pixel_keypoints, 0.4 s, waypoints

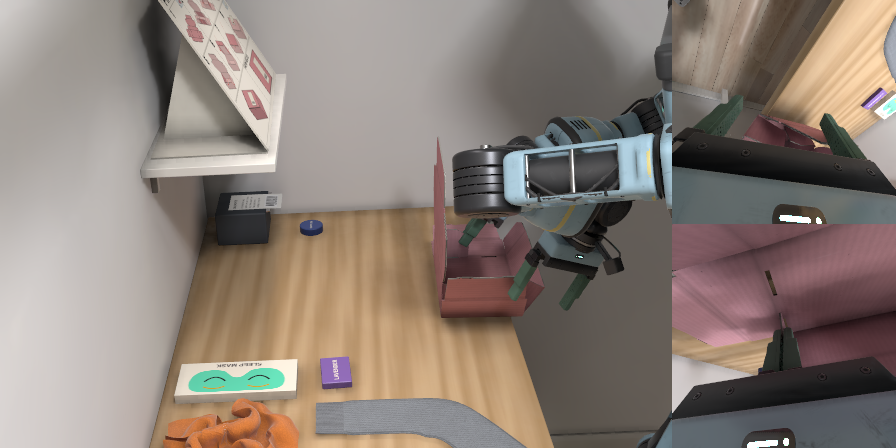R 266 30 1936, -51 76 40, -4 44 -90, 2. L 359 128 1648, -40 81 42, -86 -18 -47, 108. Base. Camera 1716, -5 -90 -44

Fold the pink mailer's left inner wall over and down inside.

R659458502627524501628529503 L722499531663572532716588529 B500500500
